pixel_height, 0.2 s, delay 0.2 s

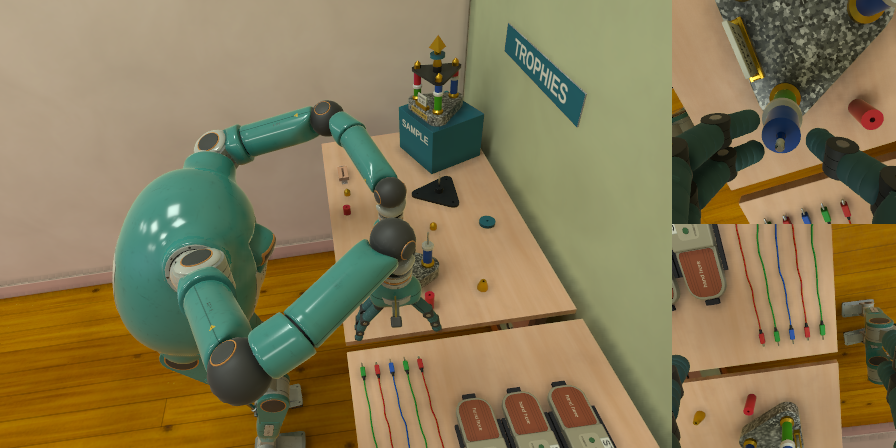R 31 748 528, 0 100 1, -100 0 1, 126, tips 0 -75 146, 12 74 147, -12 74 147. L 45 902 853, -1 100 5, 95 3 -32, 29, tips 0 24 145, 12 -24 147, -12 -21 146. Base. Camera 1056, -8 66 74, 99 11 0

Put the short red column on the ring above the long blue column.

R396326307 L387239208500500500515t500507500i500494500m500492500 B500500500
